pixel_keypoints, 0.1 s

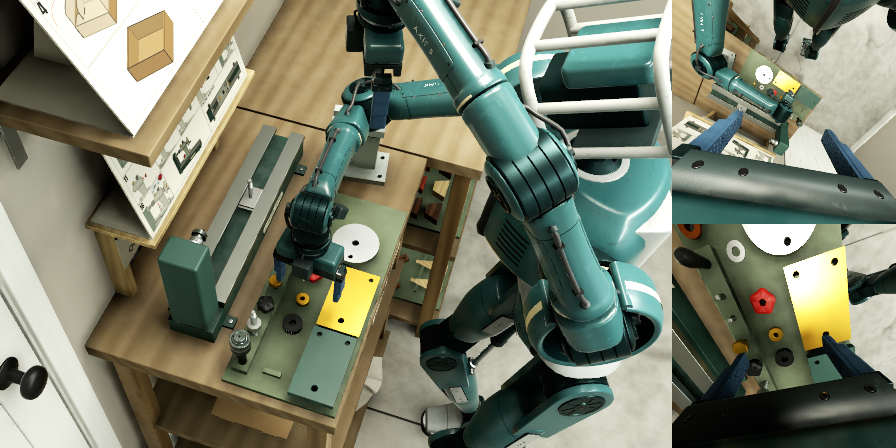R -50 111 1451, -5 62 78, 92 33 -20, 102. L 54 -187 1086, -4 59 80, 3 81 -59, 110. Base. Camera 1324, 4 -59 -80

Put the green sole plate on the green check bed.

R479573481446612482509645483
